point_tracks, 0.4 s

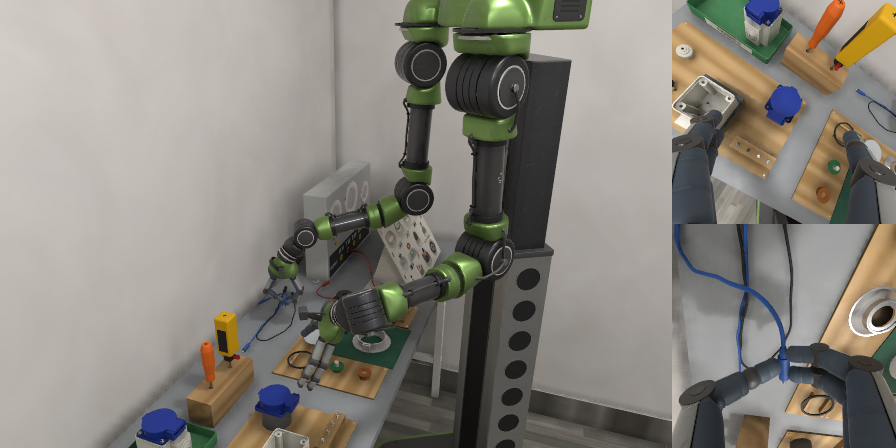R -157 245 1622, 3 97 26, 100 -2 -2, 5, tips 0 -11 128, 12 10 130, -12 10 131. L -65 293 1164, -52 73 44, -7 -55 83, 126, tips 0 75 145, 12 -74 147, -12 -74 147. Base. Camera 921, -2 -93 -38
0: (282.0, 265.7, 1.591)
1: (280.2, 302.3, 1.622)
2: (288.1, 302.2, 1.621)
3: (0.000, -0.011, 0.128)
4: (0.012, 0.010, 0.130)
5: (-0.012, 0.010, 0.131)
10: (333.4, 319.5, 1.111)
11: (304.9, 331.1, 1.224)
12: (306.4, 381.1, 1.103)
13: (0.000, 0.075, 0.145)
14: (0.012, -0.074, 0.147)
15: (-0.012, -0.074, 0.147)
base: (0.000, 0.000, 0.000)

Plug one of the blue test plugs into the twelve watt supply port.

0: (286.0, 260.1, 1.606)
1: (285.3, 296.5, 1.638)
2: (291.6, 296.5, 1.636)
3: (0.000, -0.007, 0.126)
4: (0.012, 0.006, 0.127)
5: (-0.012, 0.006, 0.128)
10: (333.9, 319.1, 1.111)
11: (305.3, 330.7, 1.225)
12: (306.8, 380.6, 1.103)
